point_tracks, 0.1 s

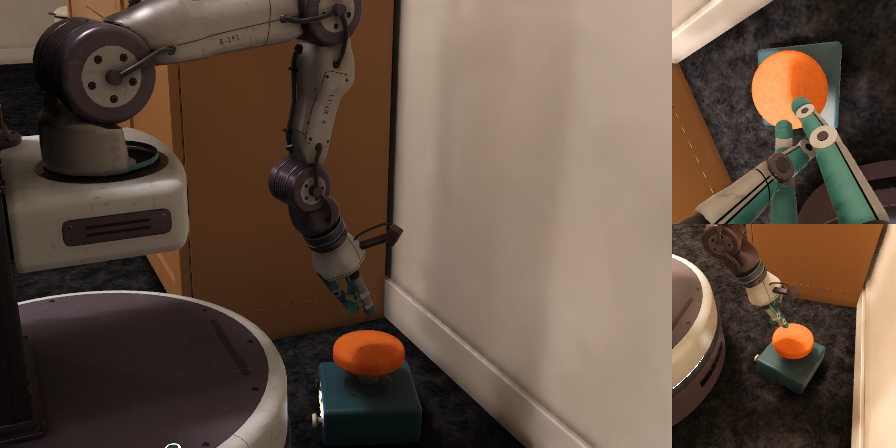R 38 113 1210, 38 73 57, -43 69 -58, 25, tips 0 28 109, 12 7 131, -12 7 131. Camera 759, 1 -94 -35
0: (329.6, 241.4, 1.141)
1: (366.6, 288.0, 1.223)
2: (354.1, 310.2, 1.197)
3: (0.000, 0.028, 0.109)
4: (0.012, 0.007, 0.131)
5: (-0.012, 0.007, 0.131)

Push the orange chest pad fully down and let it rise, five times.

0: (334.6, 258.3, 1.163)
1: (372.3, 301.9, 1.245)
2: (358.0, 323.8, 1.222)
3: (0.000, 0.028, 0.110)
